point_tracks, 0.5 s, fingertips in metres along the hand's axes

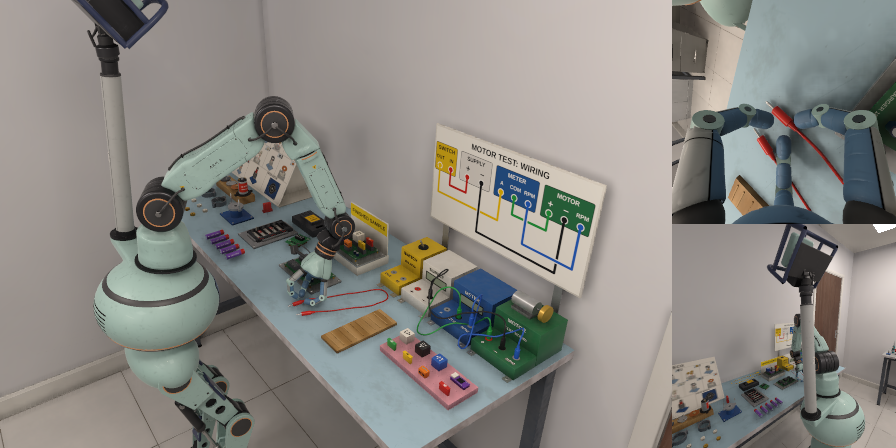R -104 218 1651, -45 87 19, 76 26 59, 26, tips 0 -21 132, 18 11 133, -19 10 132. Base. Camera 998, -2 -88 -48
0: (317.7, 262.8, 1.628)
1: (292.8, 296.9, 1.638)
2: (305.5, 299.8, 1.665)
3 thumb: (0.000, -0.021, 0.132)
4 index: (0.018, 0.011, 0.133)
5 middle: (-0.019, 0.010, 0.132)
base: (0.000, 0.000, 0.000)

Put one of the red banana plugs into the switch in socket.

0: (316.9, 265.8, 1.632)
1: (292.1, 299.8, 1.641)
2: (304.8, 302.7, 1.669)
5 middle: (-0.019, 0.010, 0.133)
